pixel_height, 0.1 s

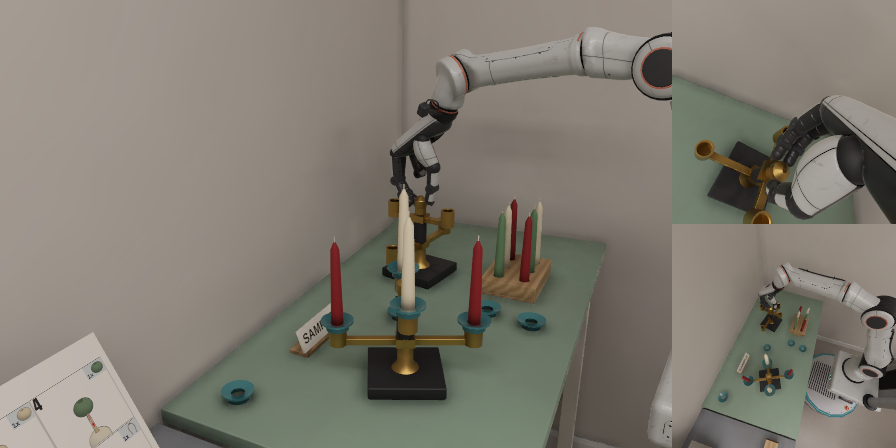R 179 433 1341, 15 98 -13, -69 20 70, 29, tips 22 41 176, 34 90 178, 10 93 178, -14 60 80, -32 59 72. Base. Camera 627, -1 34 94, 100 3 0

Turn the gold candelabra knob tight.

R419196195500465501502t500500500i500503500m500502500r500498503l501500502 B500500500
